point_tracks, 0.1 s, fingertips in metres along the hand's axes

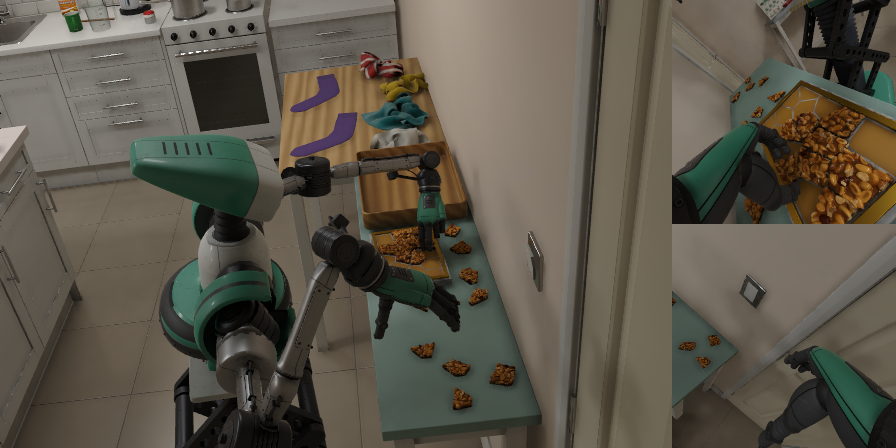R 127 163 1206, 15 83 54, 97 -22 6, 96, tips 15 -12 123, 21 106 124, 4 106 125, -13 107 122, -28 104 102. L 252 48 2059, 13 84 53, 12 -54 83, 43, tips 15 -17 124, 24 -73 125, 6 -76 125, -10 -40 63, -22 -39 57. Base. Camera 1229, -12 -83 -54
0: (406.0, 264.6, 1.141)
1: (378.7, 331.5, 1.203)
2: (447.6, 315.3, 1.210)
3 thumb: (0.015, -0.012, 0.123)
4 index: (0.021, 0.106, 0.124)
5 middle: (0.004, 0.106, 0.125)
6 ring: (-0.013, 0.107, 0.122)
7 little: (-0.028, 0.104, 0.102)
10: (423.0, 203.5, 1.996)
11: (426.1, 234.1, 2.085)
12: (425.6, 246.8, 2.033)
13 thumb: (0.015, -0.017, 0.124)
14 index: (0.024, -0.073, 0.125)
15 middle: (0.006, -0.076, 0.125)
16 ring: (-0.010, -0.040, 0.063)
17 little: (-0.022, -0.039, 0.057)
base: (0.000, 0.000, 0.000)

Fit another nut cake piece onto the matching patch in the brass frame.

0: (405.9, 264.6, 1.141)
1: (378.6, 331.5, 1.203)
2: (447.6, 315.3, 1.210)
10: (423.0, 203.5, 1.996)
11: (426.1, 233.9, 2.086)
12: (425.6, 247.0, 2.032)
14 index: (0.024, -0.076, 0.125)
15 middle: (0.006, -0.077, 0.125)
16 ring: (-0.010, -0.040, 0.065)
17 little: (-0.022, -0.039, 0.060)
